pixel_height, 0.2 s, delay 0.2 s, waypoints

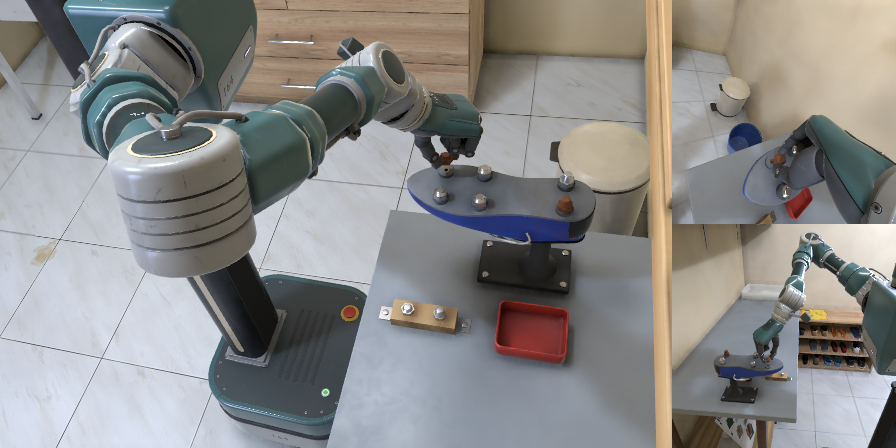R 52 674 628, 0 100 0, 91 0 41, 5, tips 15 32 124, 16 59 126, 7 45 63, -10 43 56, -22 42 51. Base. Camera 896, -12 78 61, 99 16 0

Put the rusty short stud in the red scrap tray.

R445153227500501500495t502514496i502484494m500499501r500499500l501499501 B499500500
